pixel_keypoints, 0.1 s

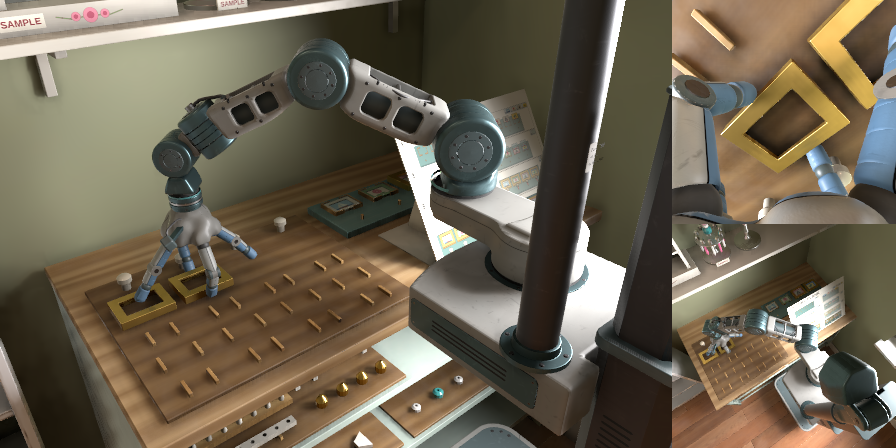R -267 105 1118, 4 88 48, -60 -36 71, 78, tips 0 -48 157, 117 0 144, 0 49 157, -116 0 145. Base. Camera 645, -4 -88 -48

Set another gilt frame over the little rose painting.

R353493497373588502355561492t500503499i494500505m500495499r506500504 B500500500
